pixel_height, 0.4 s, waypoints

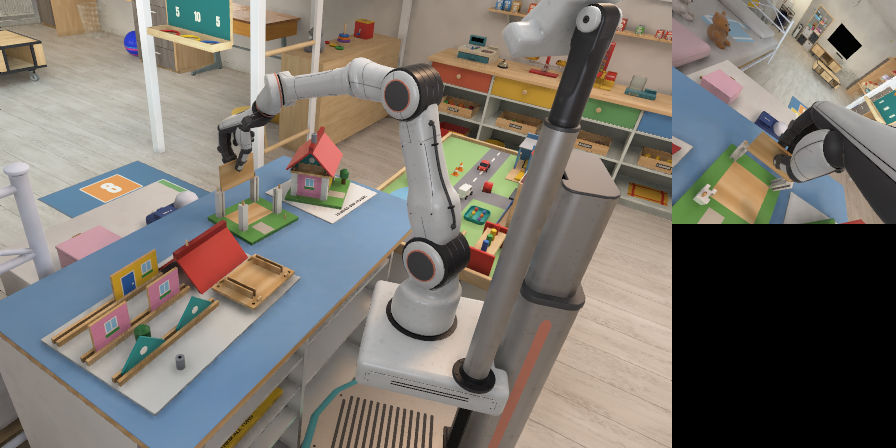R -233 654 1315, 0 100 5, -84 -3 53, 0, tips 24 60 175, 31 82 177, 6 80 175, -14 57 94, -31 56 84. Base. Camera 819, 5 53 84, 100 -9 0

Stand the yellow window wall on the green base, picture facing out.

R237164163497500502501t501523490i499489496m500491496r500500500l500500500 B500500500
